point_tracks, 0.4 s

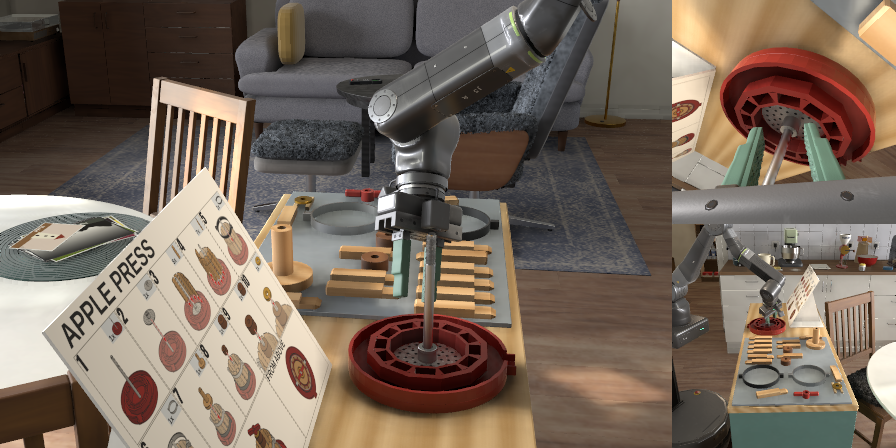R 103 87 1092, -8 97 -23, 84 19 50, 36. Base. Camera 561, -1 -93 -36
0: (419.7, 201.2, 1.119)
1: (396.9, 286.4, 1.078)
2: (430.9, 292.8, 1.106)
base: (0.000, 0.000, 0.000)

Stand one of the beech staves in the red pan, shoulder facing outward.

0: (441.1, 194.7, 1.135)
1: (399.8, 272.5, 1.104)
2: (422.5, 282.8, 1.145)
